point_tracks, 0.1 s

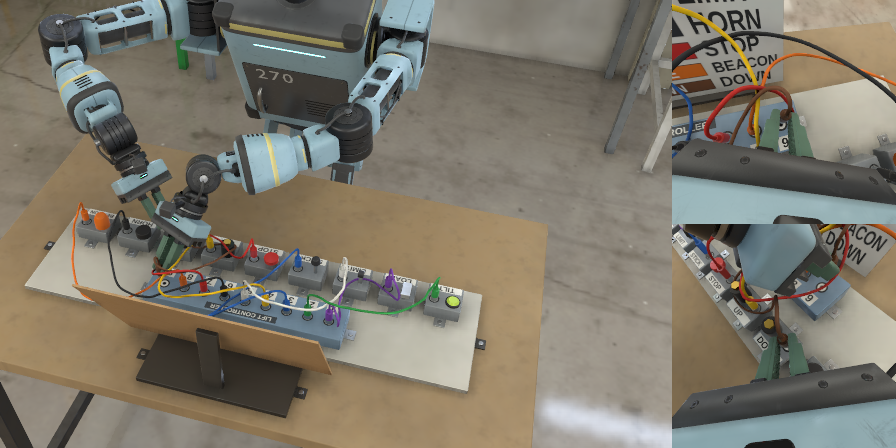R -368 -6 1591, 43 87 24, -70 49 -51, 13. L -351 86 1502, -43 89 17, -77 -46 44, 13. Base. Camera 1234, 4 -71 -71
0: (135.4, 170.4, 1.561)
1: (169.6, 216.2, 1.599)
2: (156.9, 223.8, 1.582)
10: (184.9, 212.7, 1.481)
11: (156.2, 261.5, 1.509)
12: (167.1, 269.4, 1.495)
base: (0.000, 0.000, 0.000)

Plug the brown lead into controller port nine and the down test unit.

0: (136.3, 174.0, 1.570)
1: (167.5, 221.3, 1.603)
2: (159.8, 225.8, 1.593)
10: (186.6, 214.9, 1.490)
11: (160.3, 264.6, 1.517)
12: (166.9, 269.5, 1.508)
